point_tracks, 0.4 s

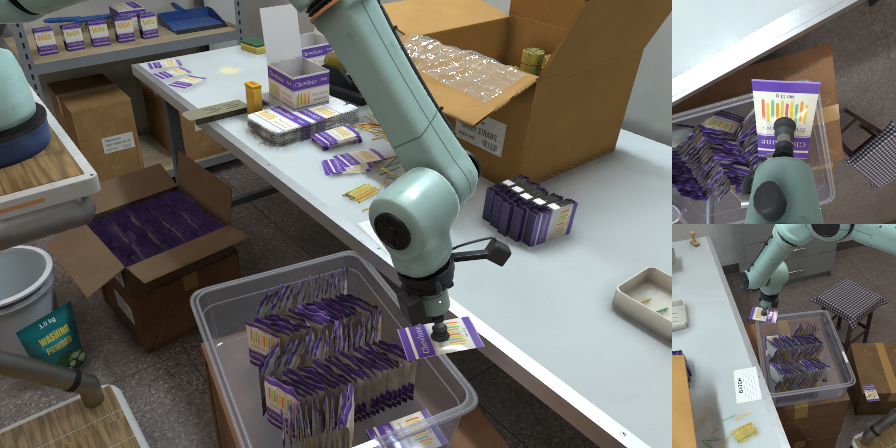R 140 148 760, 27 81 52, 38 41 -83, 0. Camera 1328, 0 -84 -55
0: (424.2, 265.1, 0.698)
1: (437.3, 331.4, 0.768)
2: (445.3, 340.0, 0.751)

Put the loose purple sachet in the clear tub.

0: (405.8, 293.1, 0.680)
1: (410.1, 355.5, 0.757)
2: (420.0, 364.5, 0.742)
